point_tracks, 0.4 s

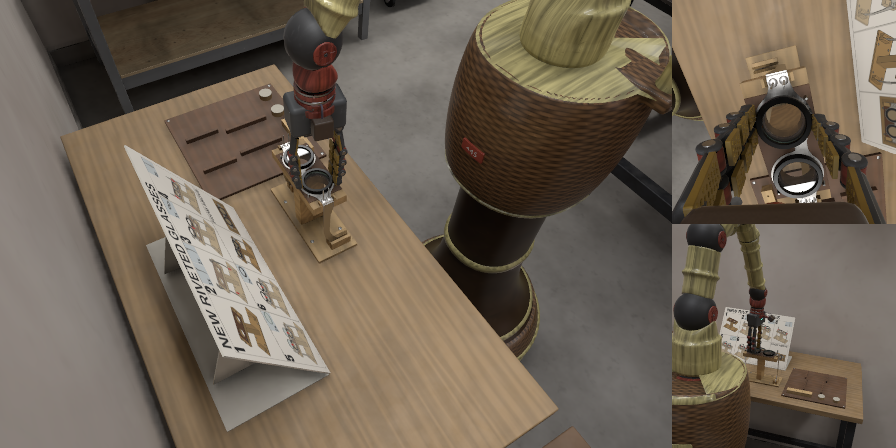R -35 -91 930, -1 60 80, -94 25 -21, 57. Base. Camera 858, 1 -60 -80
0: (314.4, 123.3, 0.833)
1: (335.7, 168.0, 0.938)
2: (295.2, 178.0, 0.922)
base: (0.000, 0.000, 0.000)

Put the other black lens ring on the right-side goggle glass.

0: (314.7, 123.8, 0.835)
1: (338.8, 181.0, 0.921)
2: (292.3, 166.1, 0.941)
